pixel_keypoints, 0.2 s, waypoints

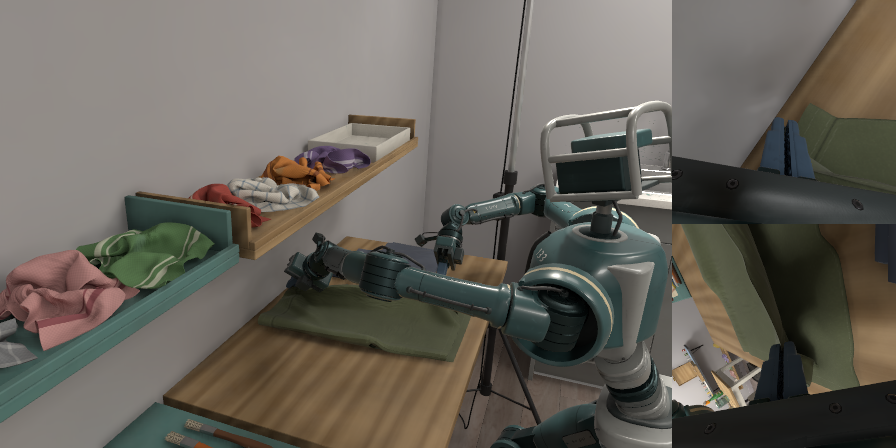R 268 164 1466, -29 87 -39, 27 47 84, 3. L -117 163 1500, -50 41 77, 82 51 26, 3. Base. Camera 1509, 1 -94 -33

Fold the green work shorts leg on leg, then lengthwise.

R611534511601592512602595507 L478567507459592505455587507 B500500500
